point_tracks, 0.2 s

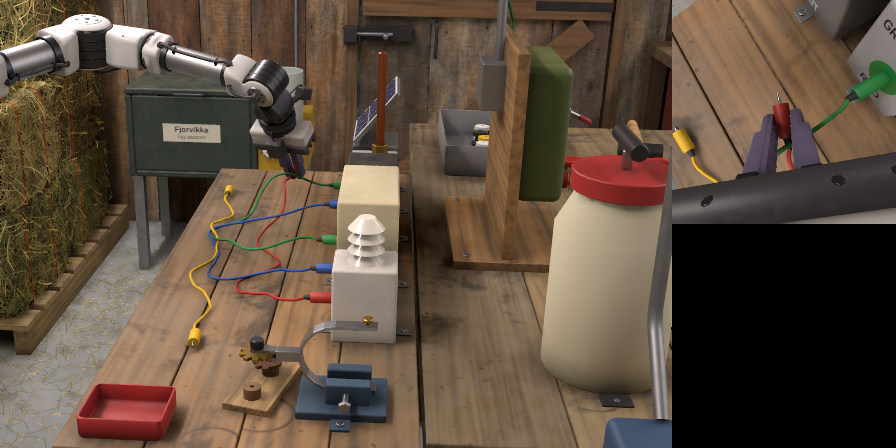R -81 -104 1791, 19 65 74, 92 14 -37, 14. Camera 605, 1 -94 -35
0: (279.0, 124.9, 1.703)
1: (285.7, 168.6, 1.797)
2: (301.6, 170.7, 1.785)

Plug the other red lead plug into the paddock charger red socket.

0: (269.4, 132.6, 1.650)
1: (284.9, 178.5, 1.739)
2: (293.7, 180.4, 1.728)
